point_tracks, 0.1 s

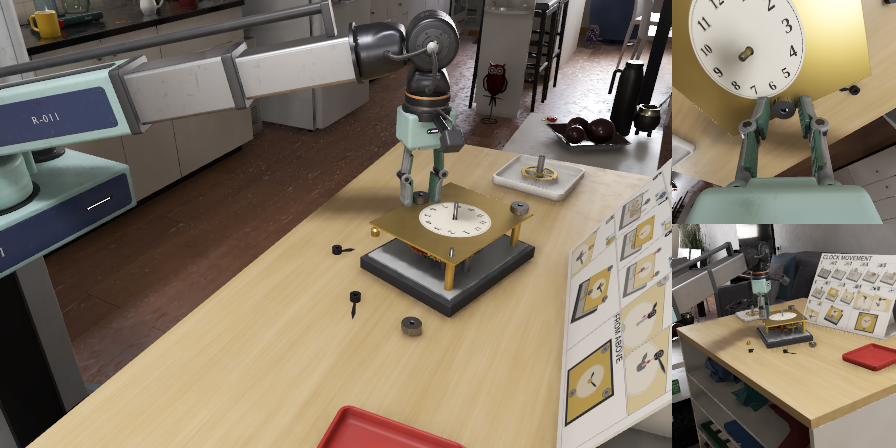R 130 -47 862, 1 87 50, -96 15 -23, 34. Base. Camera 489, -1 -87 -50
0: (425.0, 117.0, 0.802)
1: (435.9, 189.9, 0.868)
2: (403.4, 194.6, 0.855)
base: (0.000, 0.000, 0.000)

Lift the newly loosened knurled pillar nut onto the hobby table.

0: (425.1, 116.9, 0.802)
1: (437.0, 195.2, 0.852)
2: (403.1, 189.2, 0.871)
